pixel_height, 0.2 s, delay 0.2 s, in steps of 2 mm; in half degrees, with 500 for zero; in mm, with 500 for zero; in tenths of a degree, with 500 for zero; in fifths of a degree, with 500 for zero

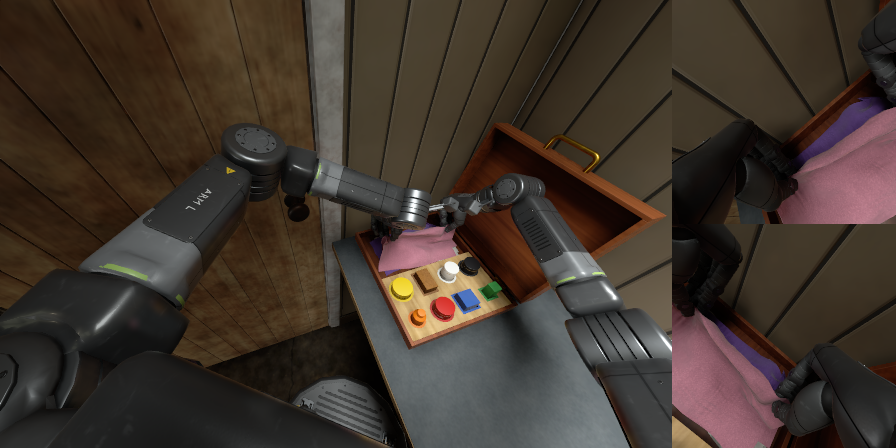R 319 536 460, -4 100 -7, -46 5 89, 0, tips 14 34 123, 19 46 124, 4 45 124, -13 47 121, -28 49 109. L 157 534 430, 7 100 -4, 16 -5 -99, 0, tips 15 -32 124, 21 -45 124, 3 -46 125, -13 -47 121, -28 -49 110. Base. Head 18 48. Camera 1433, 0 75 66, 100 1 0

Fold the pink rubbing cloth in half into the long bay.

R437222442499500500500t503520493i500490496m501496497r500500500l500500500 L388233442499500499500t503477492i499510495m502505497r500500500l500500500 B500500500
